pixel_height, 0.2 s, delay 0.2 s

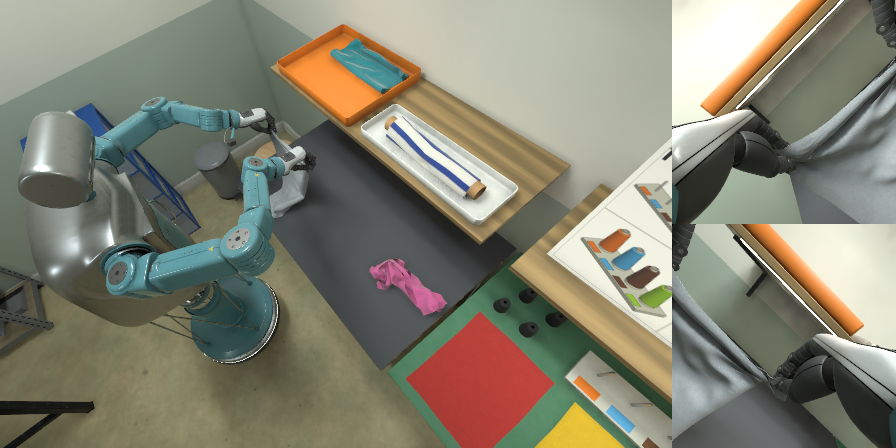R -205 804 692, 27 93 24, 69 -37 62, 0, tips 13 50 120, 22 51 124, 3 53 125. L -346 804 882, 32 93 20, -79 37 -49, 0, tips 14 -43 125, 22 -53 126, 4 -48 126. Base. Camera 1073, -11 86 50, 99 13 0

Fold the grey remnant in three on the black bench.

R316170224500500500500t506523487i498482490m501489494 L281134224500500500500t506464480i497526487m501512493 B500500500
